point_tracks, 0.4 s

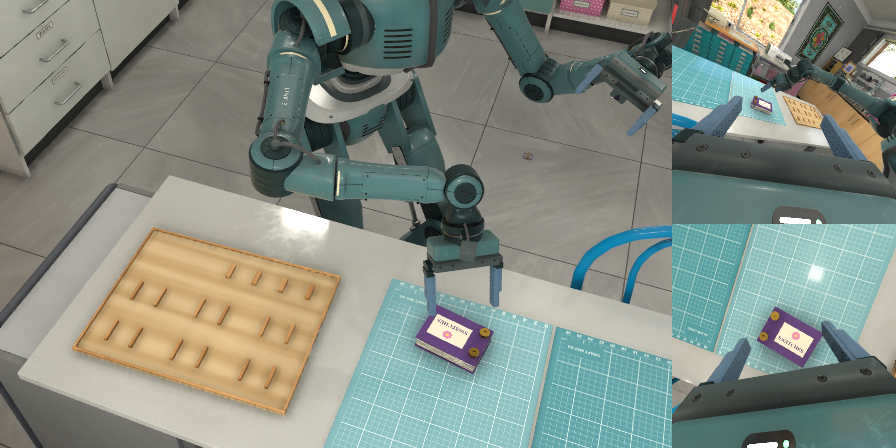R 216 134 1245, 7 93 36, -98 12 -13, 100. L 502 -215 1350, -66 60 -46, -73 -67 17, 110. Base. Camera 1136, 0 -67 -74
0: (461.7, 236.7, 1.203)
1: (495.8, 297.2, 1.253)
2: (428.2, 306.8, 1.237)
10: (637.3, 73.7, 1.405)
11: (579.4, 84.2, 1.360)
12: (635.0, 129.4, 1.339)
base: (0.000, 0.000, 0.000)

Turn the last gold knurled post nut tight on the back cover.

0: (439.8, 221.7, 1.220)
1: (484.6, 278.0, 1.261)
2: (423.4, 300.0, 1.227)
10: (637.3, 73.5, 1.405)
11: (579.4, 84.1, 1.360)
12: (635.0, 129.2, 1.339)
